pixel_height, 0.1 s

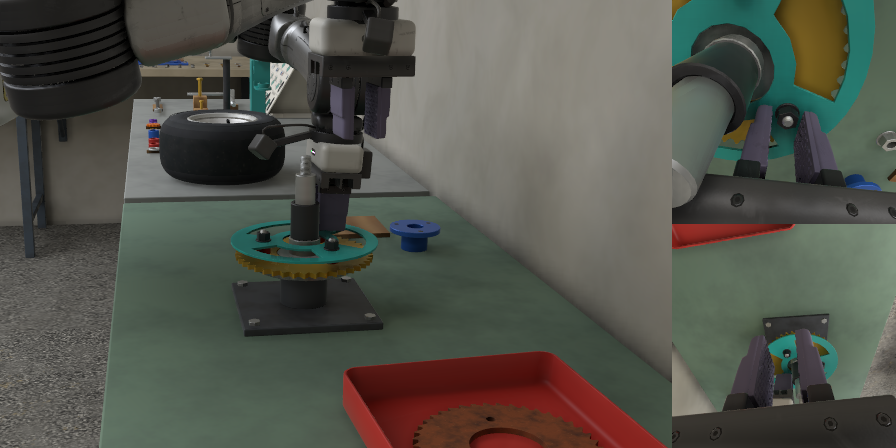R 27 147 907, 0 100 0, -96 0 -30, 23. L -3 310 1150, -7 100 -2, -25 0 97, 23. Base. Camera 418, 1 27 96, 100 -3 0

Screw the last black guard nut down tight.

R358124271 L326216108500458500500 B500500500
